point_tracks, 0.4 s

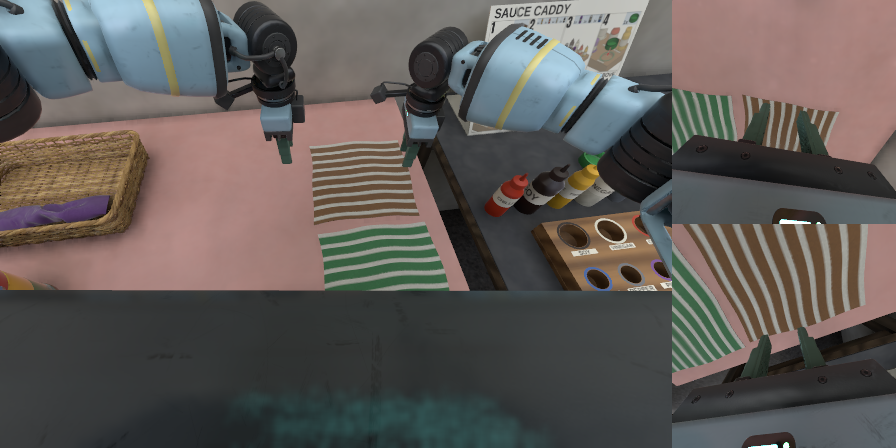R 161 -159 601, -1 50 86, 3 -86 50, 38. L -103 -156 552, -1 50 86, -5 -86 50, 39. Base. Head 0 60. Camera 1352, 0 -50 -87
0: (421.1, 106.5, 0.498)
1: (407.1, 162.7, 0.587)
2: (404.5, 144.0, 0.616)
10: (275.5, 95.8, 0.449)
11: (286.5, 138.6, 0.567)
12: (285.3, 158.9, 0.538)
base: (0.000, 0.000, 0.000)
head: (0.002, 1.048)

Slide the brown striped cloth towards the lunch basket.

0: (413.4, 113.6, 0.543)
1: (402.9, 164.8, 0.632)
2: (398.0, 147.3, 0.661)
10: (304.4, 113.5, 0.516)
11: (308.7, 148.3, 0.634)
12: (309.8, 166.9, 0.605)
